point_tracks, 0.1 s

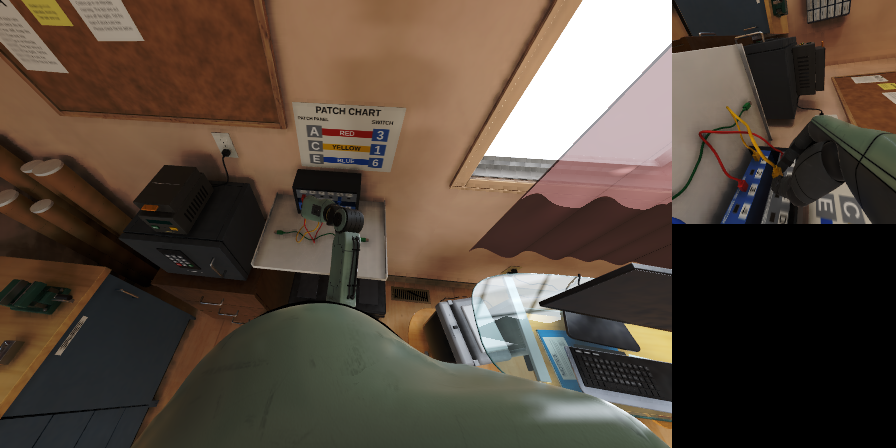R -66 -56 865, 10 -18 98, -98 -21 6, 1, tips 20 42 149, 23 70 151, 8 54 75, -14 51 67. Head -15 54. Camera 826, 0 -59 -81
0: (311.6, 212.6, 0.748)
1: (320.6, 208.9, 0.865)
2: (315.4, 207.9, 0.866)
3: (0.020, 0.042, 0.149)
4: (0.023, 0.070, 0.151)
5: (0.008, 0.054, 0.075)
6: (-0.014, 0.051, 0.067)
head: (-0.266, 0.939)

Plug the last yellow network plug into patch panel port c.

0: (314.5, 207.1, 0.772)
1: (320.7, 203.8, 0.890)
2: (315.8, 203.1, 0.890)
3: (0.023, 0.061, 0.142)
4: (0.025, 0.050, 0.143)
5: (0.008, 0.054, 0.076)
6: (-0.013, 0.051, 0.068)
